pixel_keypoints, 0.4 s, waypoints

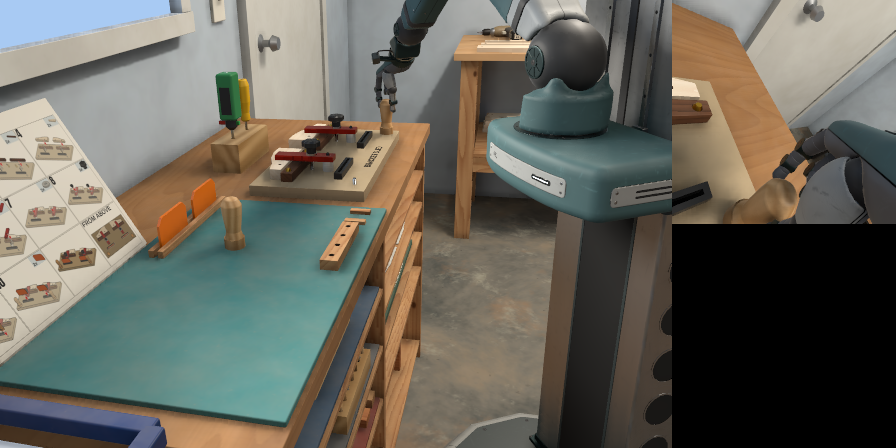R 133 -310 1694, 3 90 43, -28 -40 87, 20, tips 7 24 125, 23 75 125, 6 44 69. Base. Camera 1284, -3 -92 -39

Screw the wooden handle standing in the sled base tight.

R550252500551323505548321495t497520499i506480497m500500501 B500500500
